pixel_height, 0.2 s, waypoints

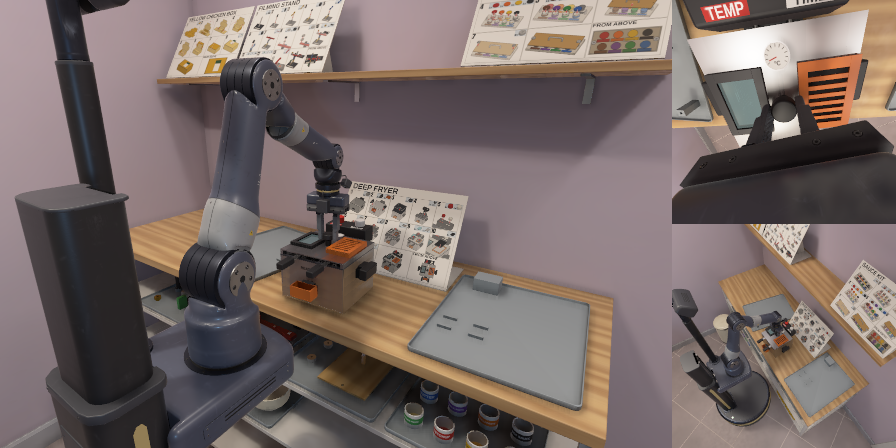R -22 379 1059, 0 100 0, 93 0 -37, 33. Base. Camera 563, 0 31 95, 100 0 0

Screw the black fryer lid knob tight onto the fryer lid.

R327234184500500500467 B500500500
